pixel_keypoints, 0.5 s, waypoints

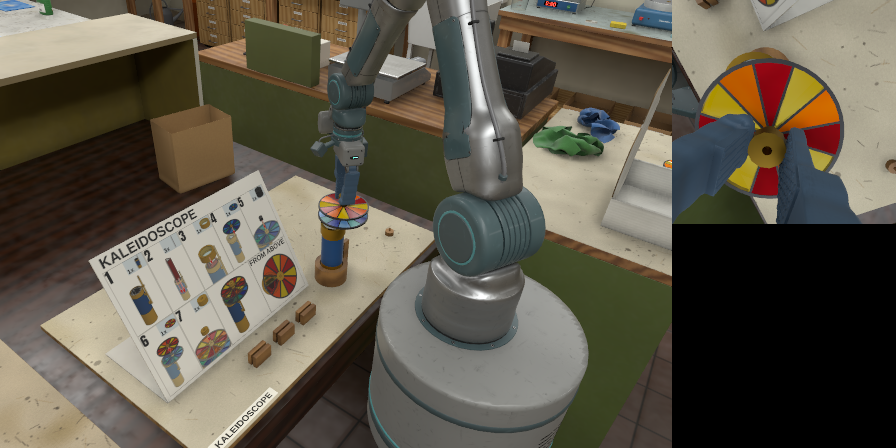R 16 -69 1198, -5 83 56, -26 -55 79, 23. Camera 849, 5 -82 -57

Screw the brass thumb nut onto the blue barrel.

R514386498505461503516452493
